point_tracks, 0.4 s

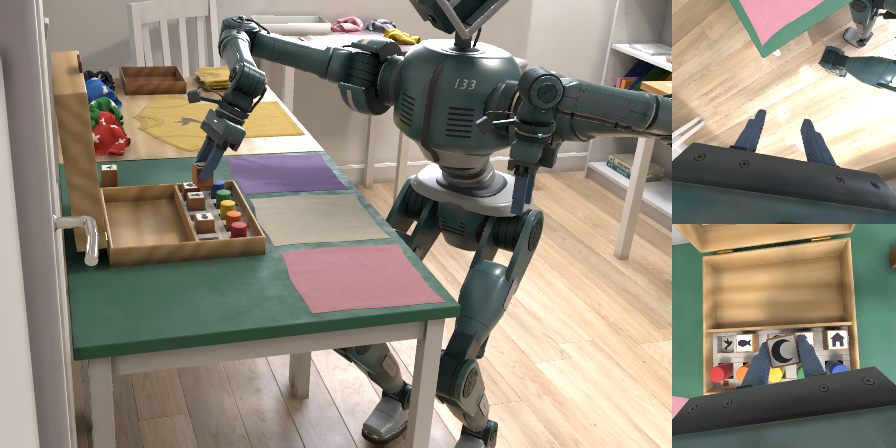R -279 -111 1797, -47 87 16, -45 -39 80, 36. L 329 -39 1534, -6 91 41, 42 -35 84, 50. Base. Camera 1525, 6 -91 -41
0: (227.0, 118.5, 1.779)
1: (205.5, 174.3, 1.775)
2: (196.7, 165.3, 1.820)
10: (531.1, 136.8, 1.485)
11: (525.1, 194.9, 1.563)
12: (515.7, 207.7, 1.505)
base: (0.000, 0.000, 0.000)

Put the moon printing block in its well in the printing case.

0: (224.9, 138.3, 1.758)
1: (199.8, 193.2, 1.761)
2: (195.6, 183.7, 1.808)
10: (531.1, 137.0, 1.485)
11: (525.1, 195.0, 1.563)
12: (515.7, 207.8, 1.505)
